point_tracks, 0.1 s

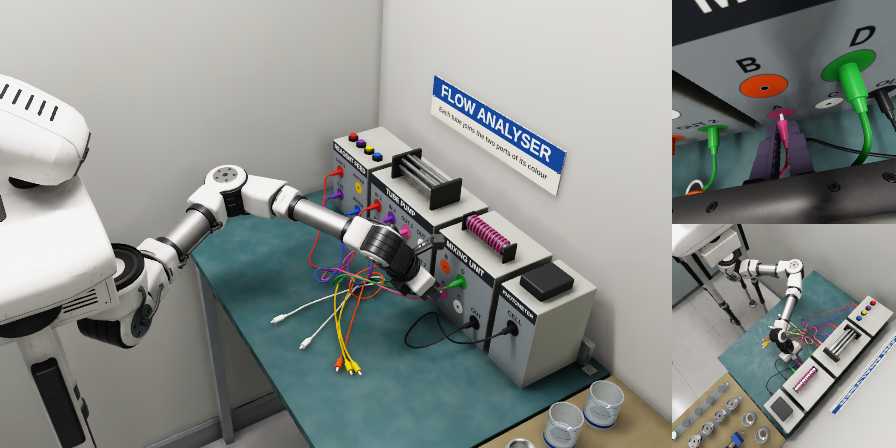R 207 145 1442, 53 46 71, 49 51 -70, 10. Base. Camera 1028, 0 -81 -58
0: (405.8, 267.2, 1.357)
1: (427.1, 286.3, 1.452)
2: (435.5, 294.6, 1.431)
base: (0.000, 0.000, 0.000)

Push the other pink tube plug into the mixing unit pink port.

0: (409.7, 266.2, 1.361)
1: (432.6, 286.0, 1.453)
2: (438.2, 291.5, 1.439)
